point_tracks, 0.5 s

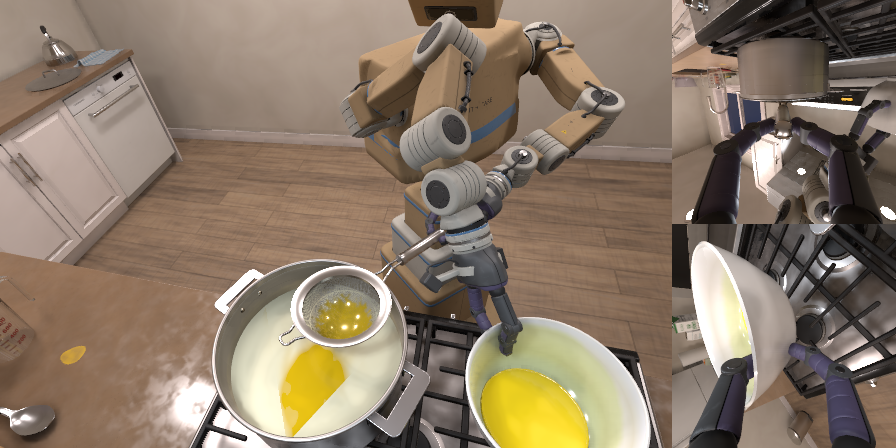R 238 172 537, 32 94 7, -17 -1 99, 0, tips 0 -5 145, 0 12 144. L 198 20 720, -76 59 -27, 60 50 -62, 14, tips 0 15 145, 0 -16 145. Camera 1631, -13 -71 -69
0: (476.7, 264.7, 0.529)
1: (505.8, 345.6, 0.527)
2: (497.2, 340.9, 0.547)
3: (0.000, -0.005, 0.145)
4: (0.000, 0.012, 0.144)
10: (479.6, 197.9, 0.752)
11: (445.3, 238.3, 0.709)
12: (431.6, 229.2, 0.730)
13: (0.000, 0.015, 0.145)
14: (0.000, -0.016, 0.145)

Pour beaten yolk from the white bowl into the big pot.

0: (483.8, 224.7, 0.476)
1: (517.2, 314.8, 0.472)
2: (507.3, 311.2, 0.492)
3: (0.000, 0.022, 0.126)
4: (0.000, -0.024, 0.120)
10: (479.5, 198.0, 0.752)
11: (442.5, 236.5, 0.714)
12: (434.3, 231.1, 0.726)
13: (0.000, -0.015, 0.128)
14: (0.000, 0.026, 0.119)
